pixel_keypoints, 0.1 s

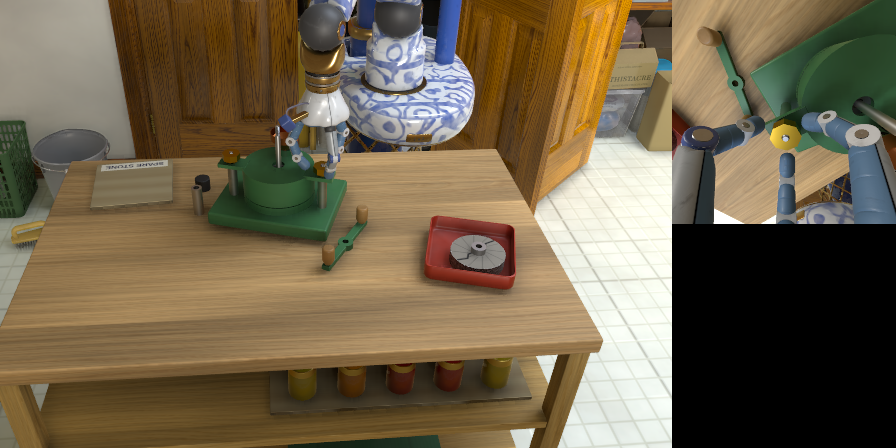R -23 -110 1227, 0 81 58, -33 -55 77, 46, tips 0 -31 146, 29 12 146, -24 18 146. Base. Camera 761, 2 -81 -59

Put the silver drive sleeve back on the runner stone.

R483291484489395487478372483t500504501i495502501m501495501 B500500500
